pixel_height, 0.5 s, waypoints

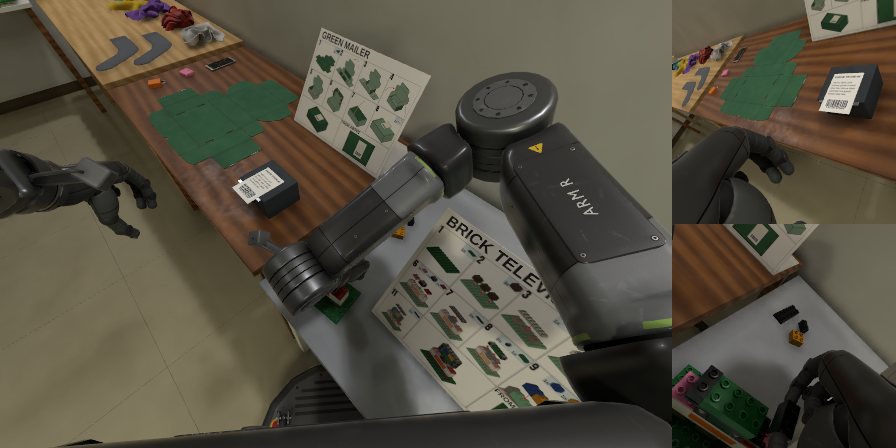R 5 511 237, 0 100 0, 60 0 80, 16, tips 18 25 107, 17 67 108, 6 45 63, -10 42 56, -22 41 51. L -323 355 271, 0 100 0, 8 0 -100, 44, tips 15 -17 124, 24 -76 125, 6 -76 125, -10 -40 66, -22 -40 59. Base. Camera 635, 0 81 59, 100 0 0

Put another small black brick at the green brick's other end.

R336281095501502501485t500511496i502487495m500500500r500500500l501500501 L138215281500500500501t500500500i500500500m500499500r500500500l500500499 B500500500
